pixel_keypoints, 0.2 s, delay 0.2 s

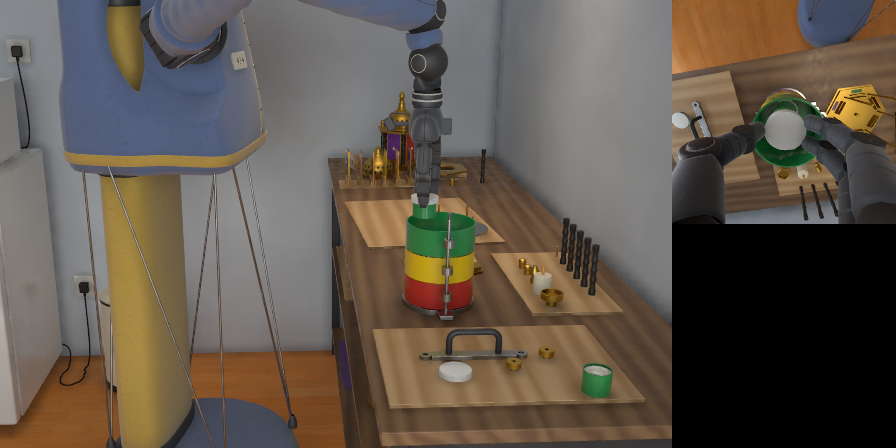R 182 -65 1716, 1 96 30, 18 -29 94, 48, tips 0 -36 177, 15 35 178, -15 35 178. Base. Camera 677, 0 -96 -29

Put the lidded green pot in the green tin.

R595385505588475509589465501t500509498i500492499m500494499 B500500500
